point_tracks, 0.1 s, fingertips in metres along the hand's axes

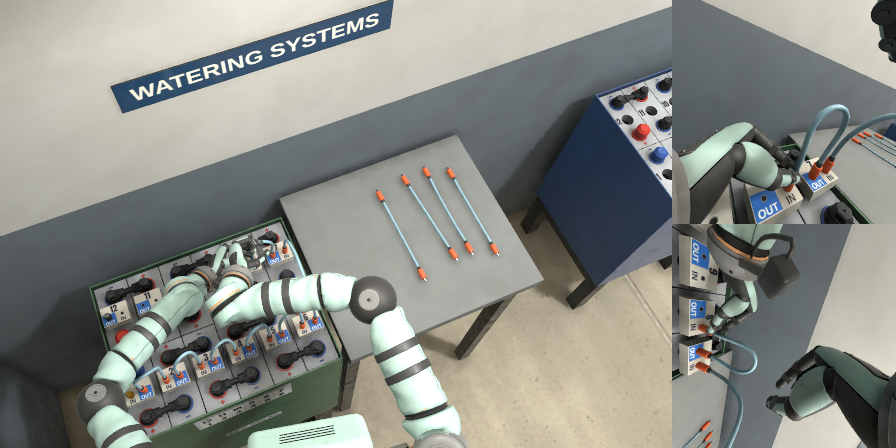R -163 53 1446, 65 -23 72, -60 -75 29, 5, tips 13 27 104, 13 52 105, 5 36 62. L -210 81 1587, 83 6 56, 22 88 -42, 0, tips 12 -28 106, 14 -43 106, 6 -37 57. Base. Camera 2394, 2 -44 -90
0: (219.3, 262.2, 1.359)
1: (264.6, 251.4, 1.443)
2: (258.2, 242.8, 1.450)
3 thumb: (0.013, 0.027, 0.104)
4 index: (0.013, 0.052, 0.105)
5 middle: (0.005, 0.036, 0.062)
10: (201.9, 254.9, 1.520)
11: (249.1, 260.2, 1.583)
12: (247.7, 252.8, 1.591)
13 thumb: (0.012, -0.028, 0.106)
14 index: (0.014, -0.043, 0.106)
15 middle: (0.006, -0.037, 0.057)
base: (0.000, 0.000, 0.000)

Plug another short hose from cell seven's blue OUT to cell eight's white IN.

0: (219.2, 261.6, 1.361)
1: (264.5, 250.9, 1.444)
2: (258.1, 242.3, 1.451)
3 thumb: (0.012, 0.026, 0.105)
4 index: (0.013, 0.052, 0.106)
5 middle: (0.005, 0.037, 0.062)
10: (203.3, 256.2, 1.529)
11: (250.0, 261.9, 1.593)
12: (248.7, 254.5, 1.601)
13 thumb: (0.016, -0.059, 0.093)
14 index: (0.019, -0.017, 0.092)
